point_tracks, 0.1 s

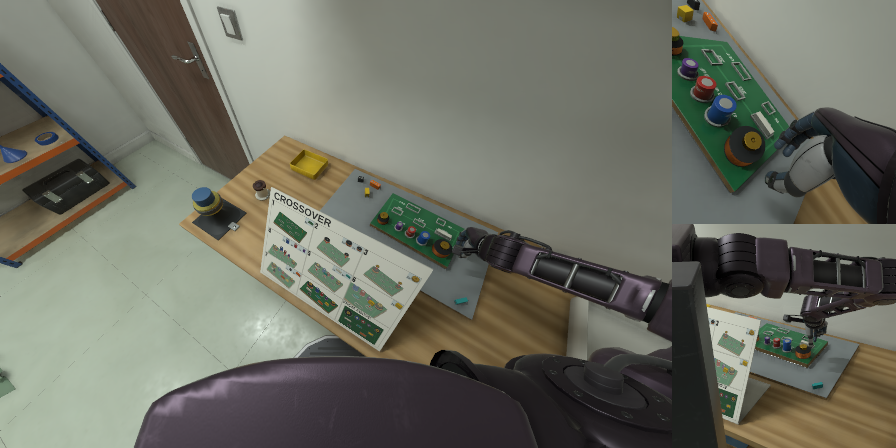R 362 72 650, 1 53 85, 31 -81 50, 26, tips 12 20 104, 20 59 106, 5 58 105, -8 34 56, -18 32 50. Base. Camera 693, 0 -54 -84
0: (483.2, 226.2, 0.548)
1: (460.1, 254.8, 0.638)
2: (460.6, 241.0, 0.661)
3: (0.012, 0.020, 0.104)
4: (0.020, 0.059, 0.106)
5: (0.005, 0.058, 0.105)
6: (-0.008, 0.034, 0.056)
7: (-0.018, 0.032, 0.050)
base: (0.000, 0.000, 0.000)

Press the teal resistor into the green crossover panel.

0: (490.3, 241.0, 0.526)
1: (466.7, 269.2, 0.614)
2: (463.9, 253.7, 0.639)
5: (0.004, 0.059, 0.105)
6: (-0.008, 0.034, 0.055)
